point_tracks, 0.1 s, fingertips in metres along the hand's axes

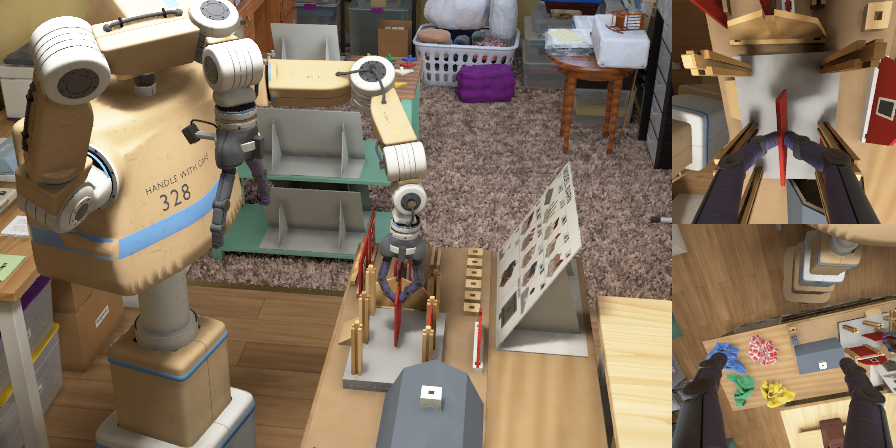R -140 -11 1426, 1 89 46, 40 -43 81, 126, tips 0 -74 146, 0 74 147. L 131 149 1975, -4 88 47, 99 11 -12, 0, tips 0 6 145, 0 -9 146. Base. Camera 1181, -1 -89 -46
0: (236.8, 141.3, 1.370)
1: (217.2, 237.0, 1.367)
2: (264.3, 195.8, 1.485)
3 thumb: (0.000, -0.074, 0.146)
4 index: (0.000, 0.074, 0.147)
10: (402.6, 244.6, 1.919)
11: (403.0, 295.6, 1.974)
12: (393.4, 294.5, 1.977)
13 thumb: (0.000, 0.006, 0.145)
14 index: (0.000, -0.009, 0.146)
base: (0.000, 0.000, 0.000)

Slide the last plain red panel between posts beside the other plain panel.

0: (236.7, 141.2, 1.370)
1: (217.1, 236.9, 1.367)
2: (264.2, 195.8, 1.485)
10: (402.9, 232.9, 1.907)
11: (403.3, 284.6, 1.962)
12: (393.7, 283.5, 1.965)
13 thumb: (0.000, -0.015, 0.132)
14 index: (0.000, 0.023, 0.126)
